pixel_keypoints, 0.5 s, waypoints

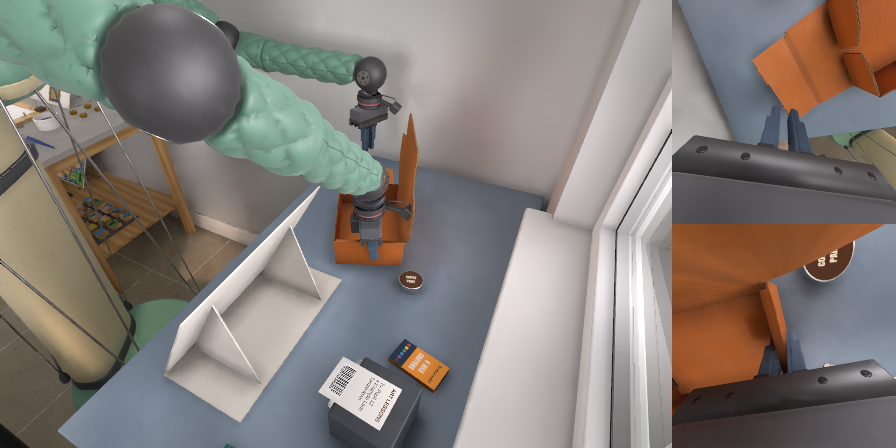R 90 68 943, 12 76 63, -7 64 -76, 9. L 95 -236 1185, 2 80 60, -76 40 -51, 12. Base. Camera 700, -4 -77 -64

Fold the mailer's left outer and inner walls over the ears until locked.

R533483501536537497536545504 L530324514528385510530381509 B500500500
